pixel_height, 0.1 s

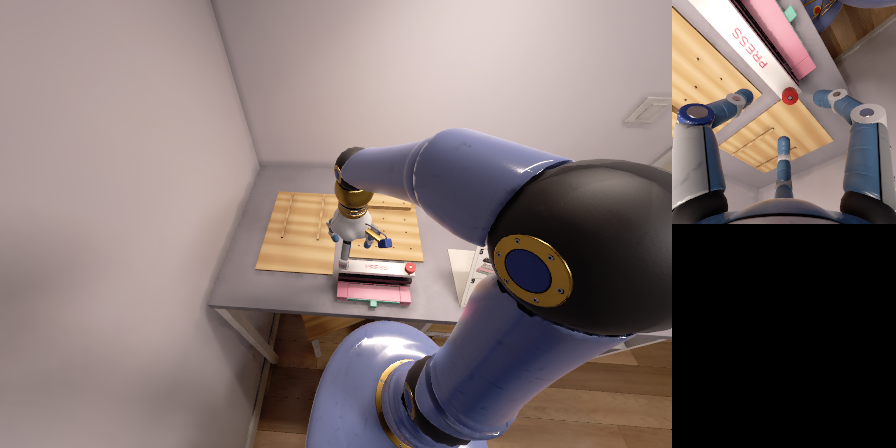R 33 534 344, -1 100 0, -96 -1 -28, 75, tips 0 -47 147, 39 23 146, -39 22 146. Base. Head 5 52. Camera 704, 0 78 62, 100 0 0

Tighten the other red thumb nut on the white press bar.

R357239196499500500498t500502499i500500500m501500500 B500500500 E500499
